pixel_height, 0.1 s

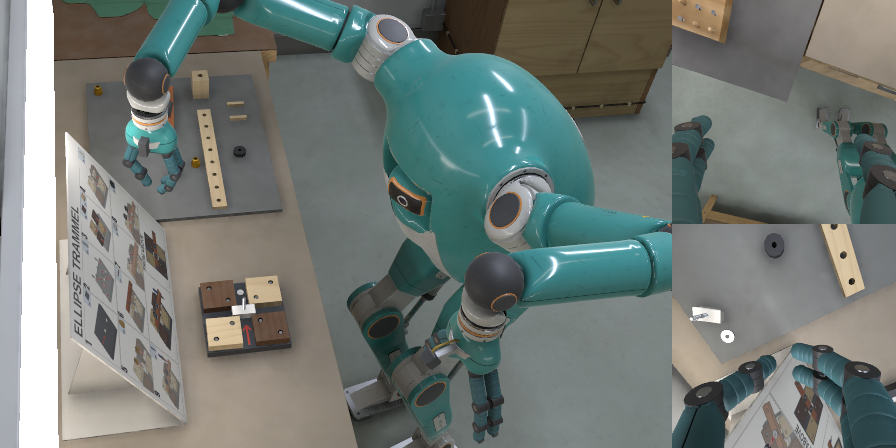R -216 1228 1223, 1 100 1, 98 -1 -20, 14, tips 0 -16 146, 12 15 146, -12 15 146. L 274 1101 729, 0 100 0, -46 0 89, 126, tips 0 75 145, 12 -74 147, -12 -74 147. Base. Camera 1339, 7 73 68, 100 -9 0

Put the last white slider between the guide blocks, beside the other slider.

R149180093500500501501t500500500i500500500m500500500 L457387238 B500500500
